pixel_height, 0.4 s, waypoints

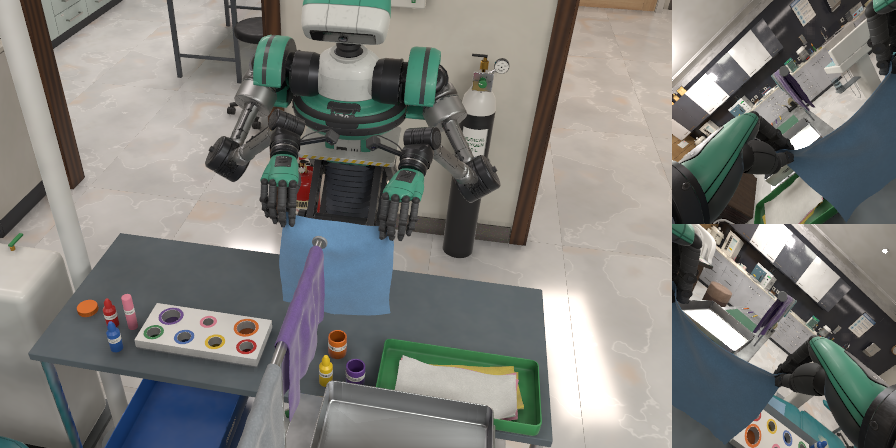R -92 822 1140, -1 89 -46, -2 -46 -89, 0, tips 15 43 126, 22 52 126, 4 52 127, -13 47 122, -28 49 109. L 113 824 1099, -15 89 -42, 32 45 83, 0, tips 16 -42 125, 23 -54 127, 5 -48 125, -13 -47 122, -28 -49 109. Base. Camera 1115, 0 59 81, 100 -1 0

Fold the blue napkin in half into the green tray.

R288219293t503522492i498487495m500493496r500500500l500500500 L387232290t501480492i496515494m500505498r500500500l500500500 B509610499
